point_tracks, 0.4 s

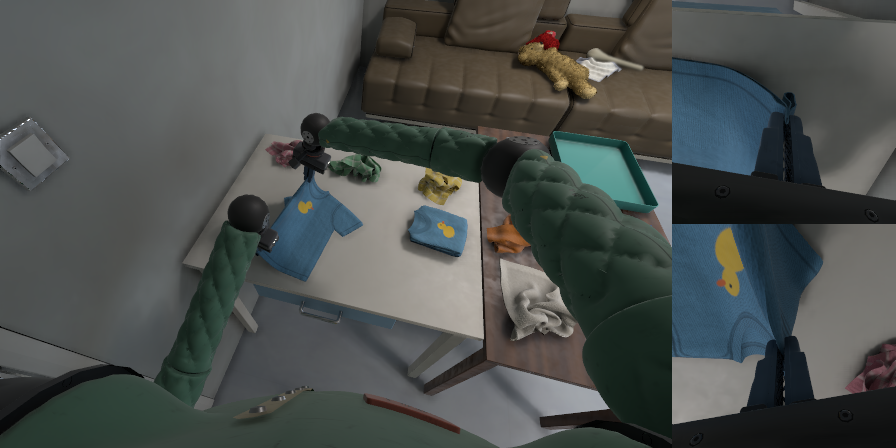R -93 -157 999, -18 51 84, -89 -45 8, 4. L -219 62 838, -13 40 91, -90 -44 7, 4. Base. Head 6 53. Camera 1561, 0 -59 -81
0: (311.6, 151.3, 0.898)
1: (310.6, 178.1, 0.998)
2: (304.3, 175.1, 1.000)
10: (252.9, 228.7, 0.729)
11: (254.4, 243.1, 0.839)
12: (261.8, 246.8, 0.837)
base: (0.000, 0.000, 0.000)
head: (0.098, 0.929)

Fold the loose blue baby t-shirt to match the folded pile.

0: (311.7, 151.0, 0.898)
1: (310.1, 177.7, 0.998)
2: (304.8, 175.0, 0.999)
10: (252.7, 228.9, 0.728)
11: (254.8, 243.3, 0.838)
12: (261.0, 246.5, 0.837)
